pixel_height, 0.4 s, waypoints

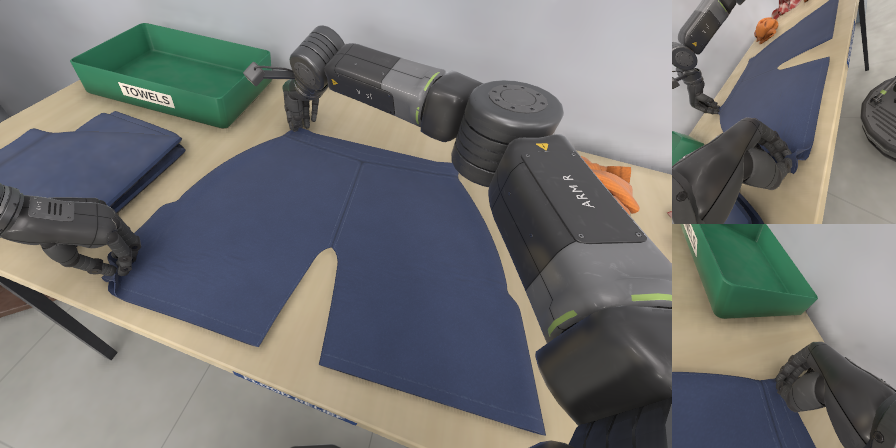R -55 432 628, 0 100 0, -31 0 95, 0, tips 17 48 120, 21 58 125, 4 55 123, -12 53 122, -28 55 109. L -290 432 252, 0 100 0, -91 0 -42, 0, tips 16 -45 121, 20 -59 125, 4 -59 125, -12 -54 122, -28 -55 109. Base. Head -26 41. Camera 448, 6 77 64, 100 -8 0

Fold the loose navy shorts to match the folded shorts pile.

R296116041500503500500t502518491i499484493m500496498r500499500l500500500 L100253056500501500500t503480490i500518493m500509497r500502500l500501500 B500500500
